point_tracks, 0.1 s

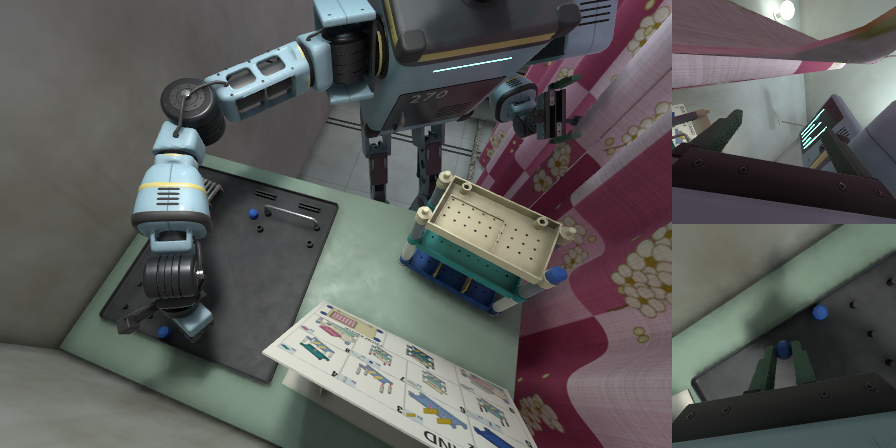R -304 223 656, -20 67 72, -78 -55 29, 22. L 523 -256 694, -15 15 -98, -10 -98 -14, 110. Base. Camera 741, -3 -46 -89
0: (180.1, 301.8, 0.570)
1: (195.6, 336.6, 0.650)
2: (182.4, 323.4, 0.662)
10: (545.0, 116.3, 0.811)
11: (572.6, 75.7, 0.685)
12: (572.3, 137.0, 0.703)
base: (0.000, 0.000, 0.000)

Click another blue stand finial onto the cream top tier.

0: (199.1, 293.3, 0.548)
1: (209.9, 326.7, 0.631)
2: (203.0, 320.5, 0.637)
10: (545.1, 116.3, 0.811)
11: (572.7, 75.8, 0.685)
12: (572.4, 137.0, 0.703)
